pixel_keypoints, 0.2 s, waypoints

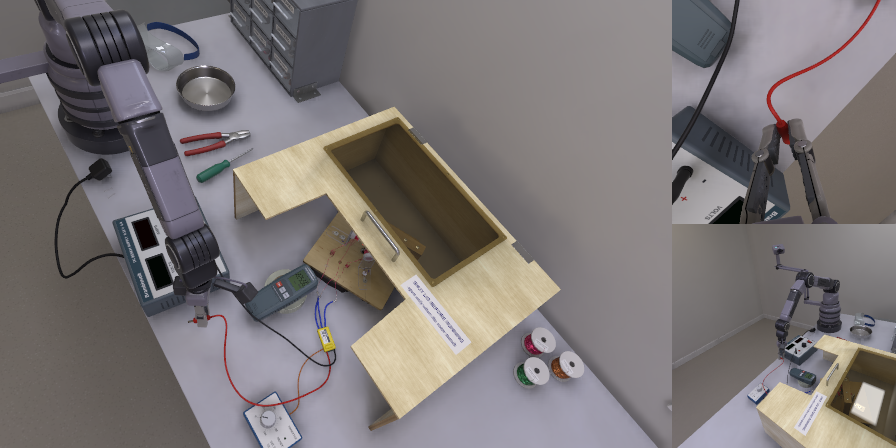R -239 163 774, -15 65 75, 4 76 -65, 9. Camera 868, 18 -51 -84

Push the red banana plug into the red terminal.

R343565479364611484362626493
